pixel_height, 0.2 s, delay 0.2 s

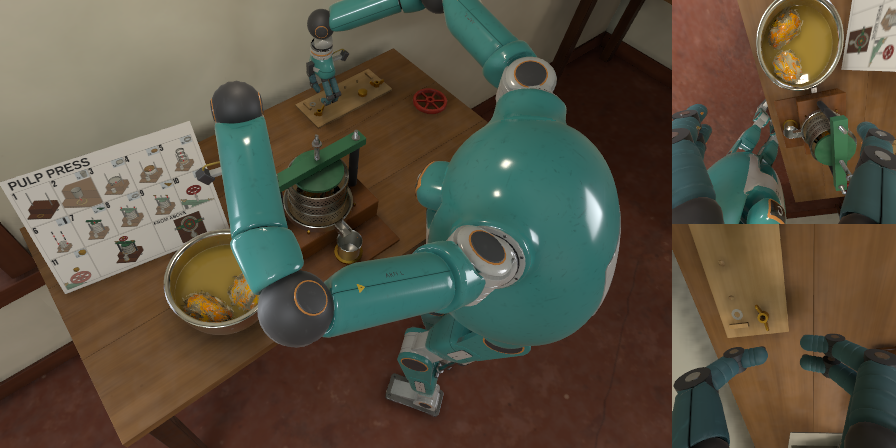R -22 991 1117, 1 100 -1, 56 -1 -83, 31, tips 0 -25 129, 12 24 130, -12 24 130. L -133 727 531, -1 100 0, -38 0 93, 126, tips 0 88 137, 12 -87 139, -12 -87 139. Base. Camera 1104, 2 83 56, 100 -2 0

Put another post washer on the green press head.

R319097077500501501501t500500500i500500500m500500500 L254204377t500499501i500501500m500501500 B500500500
